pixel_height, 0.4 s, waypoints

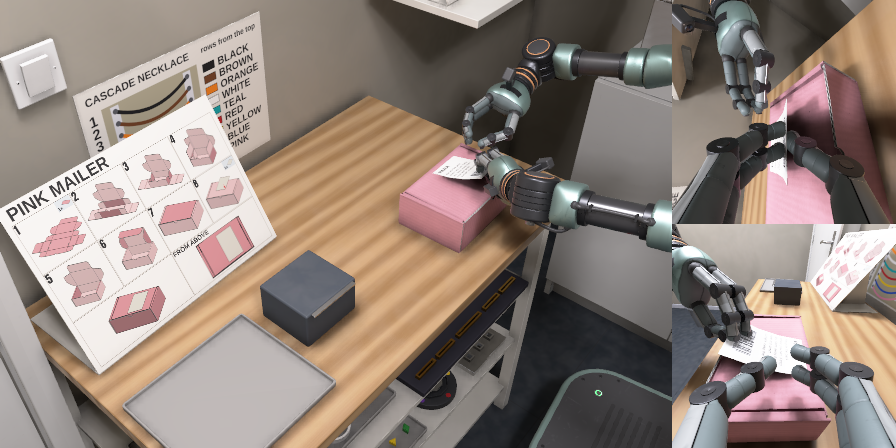R 270 804 1191, -63 36 -69, -76 -10 64, 13, tips 0 -16 146, 12 14 147, -12 15 147. L 277 814 1099, -13 43 89, 37 86 -36, 0, tips 0 8 147, 12 -5 146, -12 -5 145. Base. Camera 927, -1 65 76, 100 1 0

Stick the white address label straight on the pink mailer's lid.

R467149111504500504500t500500500i500500500m500500500 L485173101482500479501t500487494i500509496m500511495 B500500500
